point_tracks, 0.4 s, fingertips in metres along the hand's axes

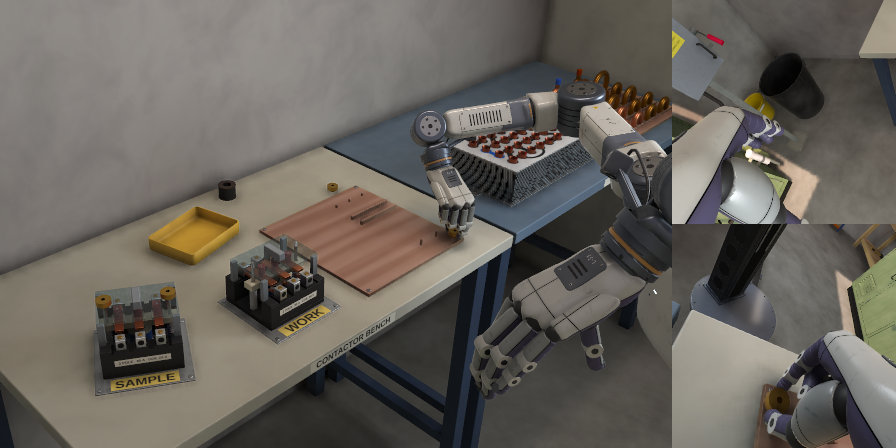R 253 12 1721, -2 86 51, 50 45 -74, 10, tips 15 29 124, 15 64 125, 6 43 72, -10 40 64, -21 39 57. L 197 137 784, -3 86 51, 99 -6 16, 96, tips 15 12 123, 21 -106 124, 4 -106 125, -13 -107 122, -28 -104 102. Base. Camera 904, 3 -86 -51
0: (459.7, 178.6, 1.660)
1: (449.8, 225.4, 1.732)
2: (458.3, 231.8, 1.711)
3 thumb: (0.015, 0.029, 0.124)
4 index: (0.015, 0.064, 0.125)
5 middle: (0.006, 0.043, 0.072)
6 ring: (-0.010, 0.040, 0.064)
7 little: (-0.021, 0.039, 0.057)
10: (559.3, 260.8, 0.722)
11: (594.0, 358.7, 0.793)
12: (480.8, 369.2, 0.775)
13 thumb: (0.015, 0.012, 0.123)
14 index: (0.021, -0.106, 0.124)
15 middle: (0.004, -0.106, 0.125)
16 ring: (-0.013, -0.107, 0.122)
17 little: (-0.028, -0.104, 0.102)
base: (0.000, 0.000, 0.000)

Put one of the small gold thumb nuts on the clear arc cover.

0: (446.8, 169.0, 1.627)
1: (439.0, 218.1, 1.696)
2: (443.6, 222.7, 1.680)
3 thumb: (0.016, 0.041, 0.121)
4 index: (0.017, 0.054, 0.122)
5 middle: (0.006, 0.044, 0.067)
6 ring: (-0.010, 0.040, 0.059)
7 little: (-0.020, 0.040, 0.055)
10: (559.5, 260.8, 0.722)
11: (594.1, 358.7, 0.793)
12: (480.9, 369.3, 0.775)
